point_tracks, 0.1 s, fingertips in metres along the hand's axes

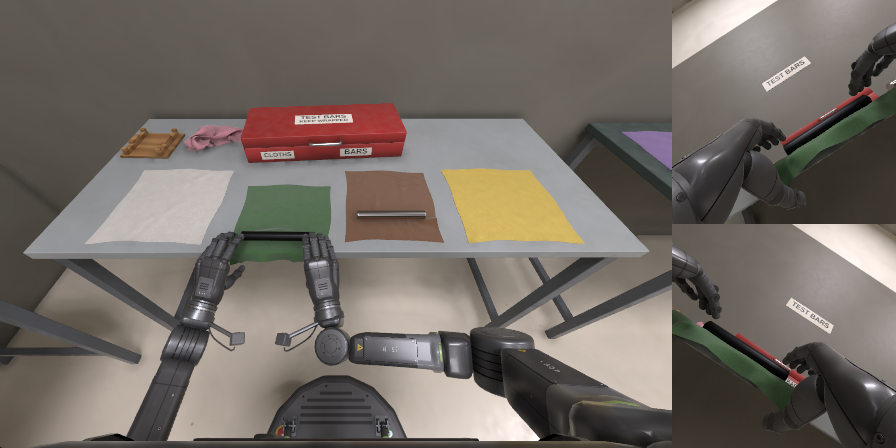R -64 79 640, -19 -41 89, -9 -90 -43, 82, tips 15 0 125, 21 96 126, 4 97 125, -12 95 122, -28 95 107. L -247 77 639, 19 -41 89, -8 90 43, 81, tips 15 1 125, 21 -94 126, 4 -96 125, -12 -95 121, -27 -93 108. Base. Head 0 49. Camera 1396, 0 -64 -77
0: (315.5, 282.9, 0.533)
1: (312.4, 270.0, 0.662)
2: (307.1, 236.3, 0.618)
3 thumb: (0.015, 0.000, 0.125)
4 index: (0.021, 0.096, 0.126)
5 middle: (0.004, 0.097, 0.125)
6 ring: (-0.012, 0.095, 0.122)
7 little: (-0.028, 0.095, 0.107)
10: (208.2, 282.4, 0.532)
11: (240.0, 269.3, 0.661)
12: (236.6, 235.9, 0.617)
13 thumb: (0.015, 0.001, 0.125)
14 index: (0.021, -0.094, 0.126)
15 middle: (0.004, -0.096, 0.125)
16 ring: (-0.012, -0.095, 0.121)
17 little: (-0.027, -0.093, 0.108)
base: (0.000, 0.000, 0.000)
head: (0.000, 0.849)

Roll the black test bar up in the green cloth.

0: (316.4, 281.5, 0.537)
1: (312.6, 265.9, 0.663)
2: (308.0, 235.9, 0.621)
3 thumb: (0.015, 0.005, 0.125)
4 index: (0.021, 0.094, 0.126)
5 middle: (0.004, 0.095, 0.125)
6 ring: (-0.012, 0.091, 0.122)
7 little: (-0.028, 0.094, 0.107)
10: (208.8, 281.7, 0.536)
11: (240.0, 264.8, 0.661)
12: (236.7, 237.1, 0.622)
13 thumb: (0.015, -0.008, 0.124)
14 index: (0.021, -0.084, 0.126)
15 middle: (0.004, -0.089, 0.125)
16 ring: (-0.012, -0.088, 0.121)
17 little: (-0.027, -0.087, 0.109)
